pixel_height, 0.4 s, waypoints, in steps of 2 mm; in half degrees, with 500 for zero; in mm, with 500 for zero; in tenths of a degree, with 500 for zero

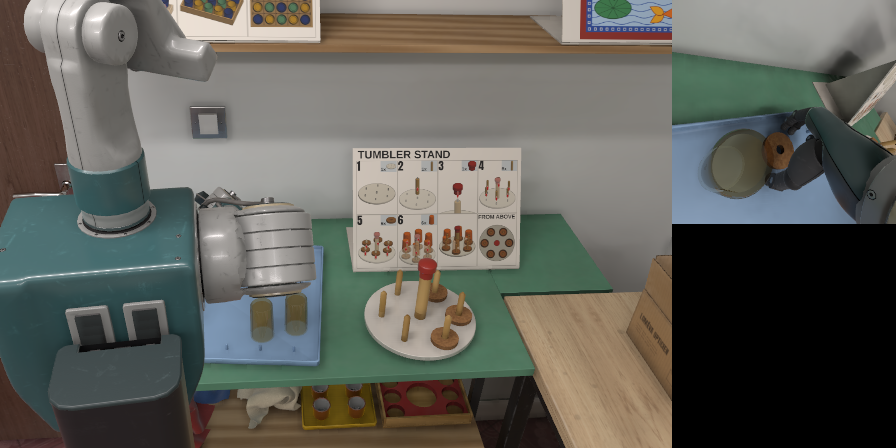R -160 948 1230, 2 100 -2, 72 1 70, 74, tips 15 2 124, 24 91 125, 6 91 125, -10 40 66, -21 39 59. Base. Camera 1867, 2 56 83, 100 -4 0

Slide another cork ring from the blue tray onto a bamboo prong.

R256257459500500500493t500505500i500494500m500496500r500500500l500500499 B500500500
